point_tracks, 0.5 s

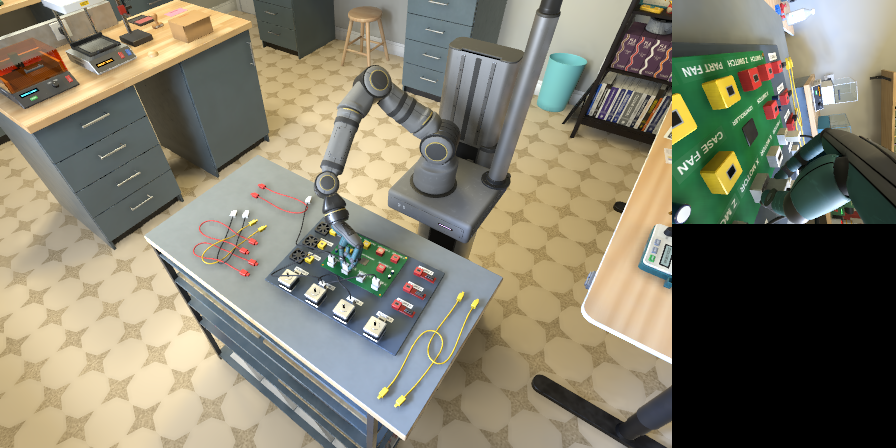R 29 108 1073, -20 93 29, 79 33 -52, 5, tips 15 27 104, 13 52 105, 5 38 53. Base. Camera 1758, -5 -68 -73
0: (355.5, 221.3, 1.037)
1: (342.1, 262.0, 1.079)
2: (349.6, 265.5, 1.066)
3: (0.015, 0.027, 0.104)
4: (0.013, 0.052, 0.105)
5: (0.005, 0.038, 0.053)
base: (0.000, 0.000, 0.000)

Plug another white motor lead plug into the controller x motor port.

0: (357.4, 222.7, 1.035)
1: (343.2, 262.6, 1.079)
2: (348.9, 266.0, 1.068)
3: (0.020, 0.049, 0.096)
4: (0.017, 0.032, 0.097)
